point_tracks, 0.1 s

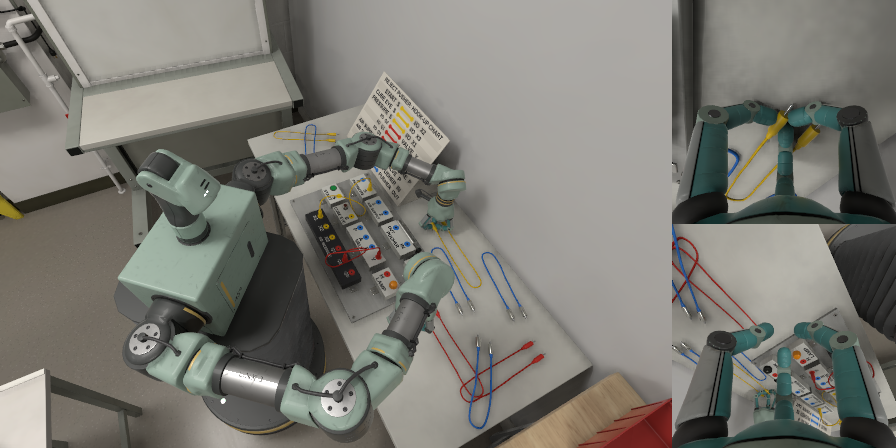R 178 236 892, 0 57 82, -74 -56 38, 29, tips 0 -22 147, 19 11 147, -19 11 147. L 347 9 1285, 0 57 82, 18 -81 56, 11, tips 0 14 131, 14 -9 131, -10 -3 130. Base. Camera 1044, 0 -57 -82
0: (416.4, 299.4, 0.794)
1: (415.4, 325.3, 0.883)
2: (399.4, 312.3, 0.901)
3: (0.000, -0.022, 0.147)
4: (0.019, 0.011, 0.147)
5: (-0.019, 0.011, 0.147)
10: (441.1, 204.7, 1.187)
11: (433.0, 222.0, 1.294)
12: (432.8, 229.1, 1.276)
13: (0.000, 0.014, 0.131)
14: (0.014, -0.009, 0.131)
15: (-0.010, -0.003, 0.130)
base: (0.000, 0.000, 0.000)

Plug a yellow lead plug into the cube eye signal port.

0: (416.4, 299.3, 0.794)
1: (415.5, 325.3, 0.883)
2: (399.3, 312.2, 0.902)
4: (0.020, 0.011, 0.147)
5: (-0.020, 0.012, 0.147)
10: (441.0, 204.8, 1.187)
11: (432.8, 223.3, 1.291)
12: (432.7, 227.9, 1.280)
13: (0.000, 0.009, 0.128)
14: (0.004, -0.002, 0.125)
15: (-0.004, -0.004, 0.128)
base: (0.000, 0.000, -0.001)
